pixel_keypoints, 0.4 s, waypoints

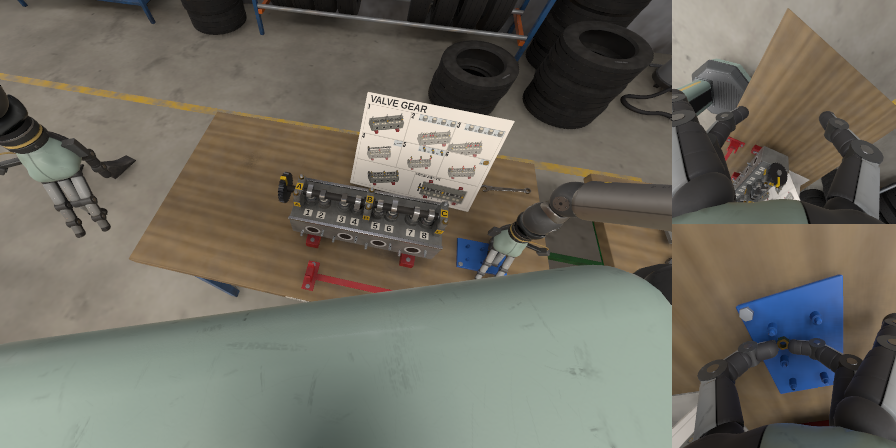R 485 91 818, -1 45 89, -41 82 -41, 9, tips 0 -15 129, 23 102 129, 0 12 131, -23 102 129. L -505 -72 557, -1 44 90, -29 -86 42, 83, tips 0 52 145, 23 -102 130, 0 -49 146, -23 -102 129. Base. Camera 784, 0 -44 -90

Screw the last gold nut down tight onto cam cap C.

R674519501652538498650545503t500502498i500494505m500494497r500494505 L212391500269419502264481497t500500500i500500500m500500500r500501501 B500500500
